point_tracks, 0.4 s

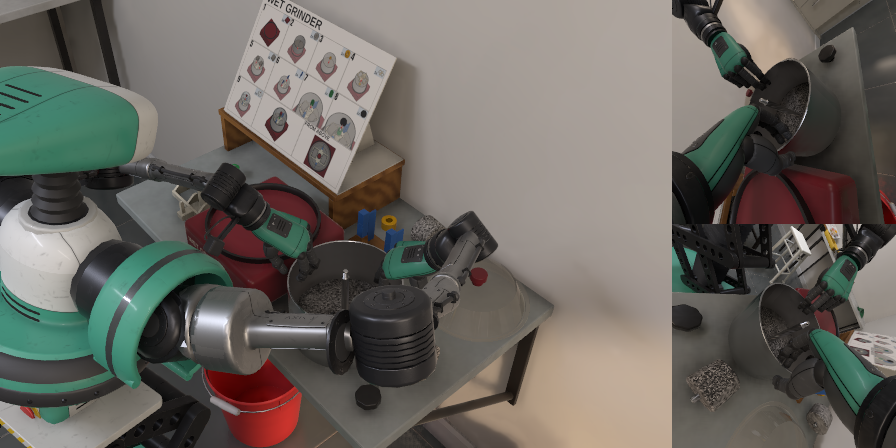R 117 128 1259, 6 60 80, -96 -20 21, 19, tips 15 30 124, 23 63 126, 6 64 125, -10 40 66, -21 39 60. L -80 86 1303, 6 59 80, -96 -20 22, 19, tips 15 -30 124, 23 -63 126, 6 -64 125, -10 -40 66, -22 -39 59. Base. Camera 1050, 0 -75 -67
0: (402.3, 257.0, 1.163)
1: (411.5, 297.2, 1.254)
2: (390.3, 292.5, 1.263)
3: (0.015, 0.030, 0.124)
4: (0.023, 0.063, 0.126)
5: (0.006, 0.064, 0.125)
6: (-0.010, 0.040, 0.066)
7: (-0.021, 0.039, 0.060)
10: (283.7, 231.7, 1.207)
11: (281.5, 267.4, 1.307)
12: (301.4, 271.9, 1.299)
13: (0.015, -0.030, 0.124)
14: (0.023, -0.063, 0.126)
15: (0.006, -0.064, 0.125)
16: (-0.010, -0.040, 0.066)
17: (-0.022, -0.039, 0.059)
base: (0.000, 0.000, 0.000)

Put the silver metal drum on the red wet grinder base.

0: (401.8, 261.9, 1.170)
1: (407.5, 300.6, 1.263)
2: (393.6, 297.5, 1.268)
3: (0.015, 0.036, 0.124)
4: (0.023, 0.056, 0.126)
5: (0.006, 0.057, 0.125)
10: (283.5, 236.2, 1.214)
11: (284.9, 272.2, 1.313)
12: (297.6, 275.0, 1.308)
13: (0.015, -0.036, 0.124)
14: (0.023, -0.056, 0.126)
15: (0.006, -0.057, 0.125)
17: (-0.021, -0.039, 0.059)
